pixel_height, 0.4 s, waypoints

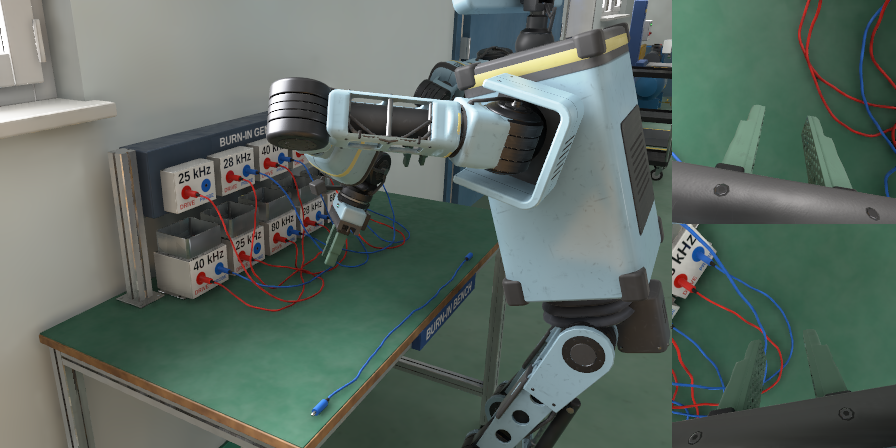R 209 409 1582, -11 88 47, 97 -1 26, 34. L -15 500 1151, -37 92 -10, -15 5 99, 34. Base. Camera 624, 0 35 94, 100 0 0

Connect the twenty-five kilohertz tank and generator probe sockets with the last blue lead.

R431187159501551500500 L320290113490454500500 B500500500
